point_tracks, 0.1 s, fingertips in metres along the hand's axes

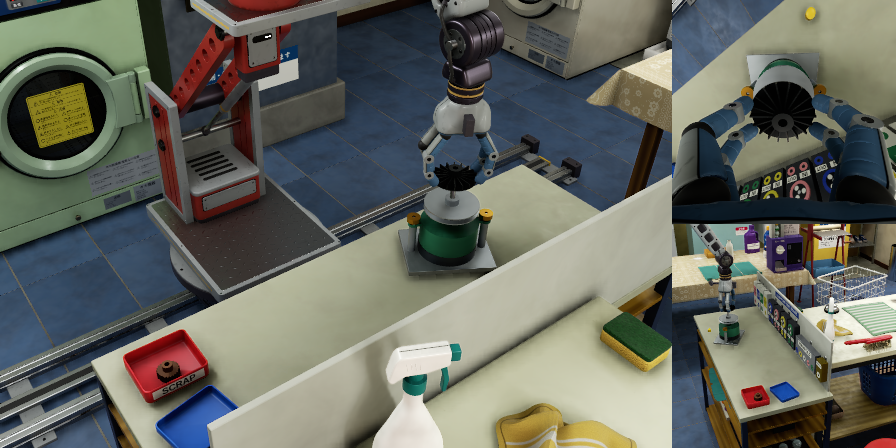R 212 -92 1302, 0 79 61, 100 -5 7, 65, tips 19 -41 146, 18 39 146, -18 38 146, -18 -41 146. Base. Camera 911, 0 -79 -61
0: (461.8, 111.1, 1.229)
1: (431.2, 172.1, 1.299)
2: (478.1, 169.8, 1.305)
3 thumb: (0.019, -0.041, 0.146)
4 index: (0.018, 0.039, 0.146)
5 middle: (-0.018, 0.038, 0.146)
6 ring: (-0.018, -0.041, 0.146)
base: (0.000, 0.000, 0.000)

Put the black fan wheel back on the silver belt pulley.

0: (462.1, 113.7, 1.232)
1: (435.7, 174.3, 1.303)
2: (474.2, 172.3, 1.308)
3 thumb: (0.018, -0.029, 0.145)
4 index: (0.018, 0.015, 0.142)
5 middle: (-0.018, 0.014, 0.142)
6 ring: (-0.018, -0.013, 0.141)
